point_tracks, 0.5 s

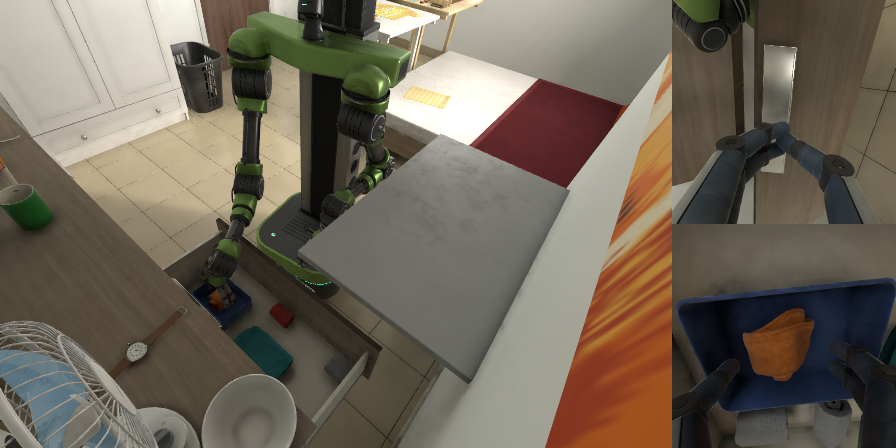R -443 266 1244, -10 75 66, 78 47 -42, 98, tips 0 -58 145, 12 57 147, -12 57 147. L -119 142 1192, -59 79 -16, 24 36 90, 0, tips 0 0 143, 12 -3 145, -12 -3 145. Base. Camera 1487, 7 -68 -73
0: (213.2, 272.8, 1.165)
1: (208.3, 284.9, 1.269)
2: (227.8, 302.3, 1.219)
3: (0.000, -0.058, 0.145)
4: (0.012, 0.057, 0.147)
5: (-0.012, 0.057, 0.147)
10: (322.0, 235.7, 1.211)
11: (303.2, 262.8, 1.201)
12: (301.4, 261.4, 1.183)
13: (0.000, 0.000, 0.143)
14: (0.012, -0.003, 0.145)
15: (-0.012, -0.003, 0.145)
base: (0.000, 0.000, 0.000)

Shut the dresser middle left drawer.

0: (217.7, 262.4, 1.131)
1: (204.6, 277.1, 1.217)
2: (228.1, 294.2, 1.184)
3: (0.000, -0.058, 0.146)
10: (322.0, 235.7, 1.211)
11: (303.2, 262.8, 1.202)
12: (301.4, 261.4, 1.183)
13: (0.000, -0.015, 0.134)
14: (0.012, 0.012, 0.138)
15: (-0.012, 0.009, 0.139)
base: (0.000, 0.000, -0.001)
